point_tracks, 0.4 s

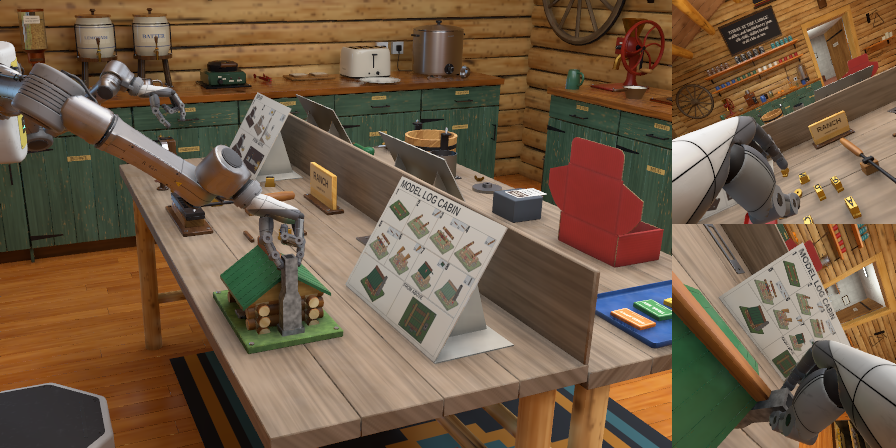R -96 76 1515, 18 98 -5, 92 -16 35, 11, tips 15 31 134, 17 68 135, 7 49 67, -11 46 60. L -527 -338 2422, 39 90 20, -86 44 -27, 20, tips 14 -25 134, 17 -76 135, 7 -47 80, -11 -44 71. Base. Camera 729, 0 -95 -32
0: (277.5, 202.6, 1.521)
1: (281.1, 261.5, 1.510)
2: (295.2, 258.8, 1.520)
3: (0.015, 0.031, 0.134)
4: (0.017, 0.068, 0.135)
5: (0.007, 0.049, 0.067)
6: (-0.011, 0.046, 0.060)
10: (157.5, 85.2, 2.398)
11: (168.1, 121.9, 2.417)
12: (179.4, 117.0, 2.427)
13: (0.014, -0.025, 0.134)
14: (0.017, -0.076, 0.135)
15: (0.007, -0.047, 0.080)
16: (-0.011, -0.044, 0.071)
base: (0.000, 0.000, 0.000)

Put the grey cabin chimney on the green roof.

0: (277.7, 204.2, 1.522)
1: (283.8, 262.5, 1.513)
2: (293.0, 260.8, 1.520)
3: (0.017, 0.054, 0.126)
4: (0.021, 0.047, 0.127)
6: (-0.011, 0.045, 0.061)
10: (157.4, 85.2, 2.398)
11: (168.1, 121.9, 2.417)
12: (179.3, 117.0, 2.428)
14: (0.017, -0.075, 0.135)
15: (0.007, -0.047, 0.079)
16: (-0.011, -0.044, 0.072)
